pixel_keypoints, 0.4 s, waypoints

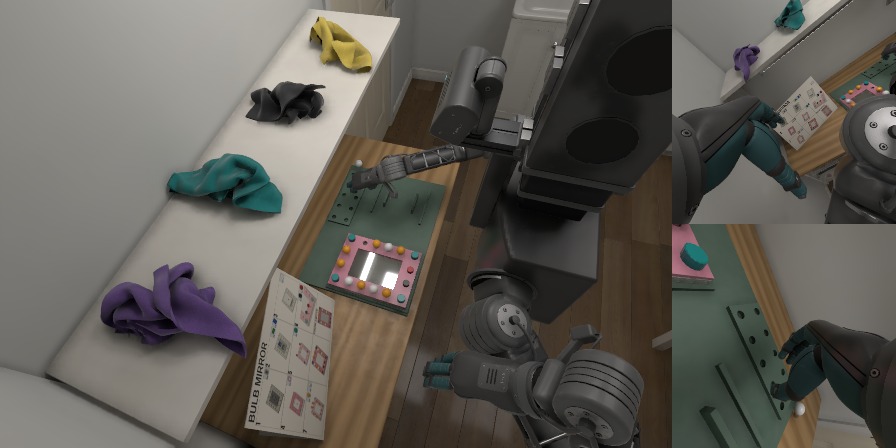R 102 -135 1456, 9 12 99, -99 6 8, 42, tips 15 18 124, 23 76 125, 6 75 125, -10 40 66. L 214 252 617, 11 54 84, 93 25 -28, 96, tips 15 12 123, 21 -106 124, 4 -106 125, -13 -107 122. Base. Camera 1250, -11 -54 -84

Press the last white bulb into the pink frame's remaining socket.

R518391581530407570515403576t500500500r500500500 L647707500
